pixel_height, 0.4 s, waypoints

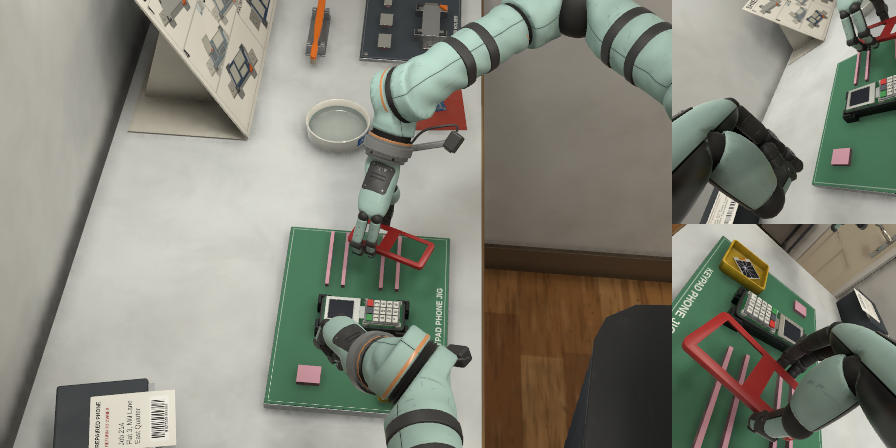R 69 1118 968, 0 100 0, -44 0 -90, 43, tips 13 10 105, 18 65 105, 3 65 105. L 17 1042 707, -13 98 16, 59 21 -78, 0, tips 18 -37 68, 15 -38 104, 5 -37 63. Base. Camera 1185, 1 75 66, 100 -1 0

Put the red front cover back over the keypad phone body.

R356274068501472500486t501518497i500488498m500492498 L338363143500500500500t500500500i500498501m500501500 B500500500
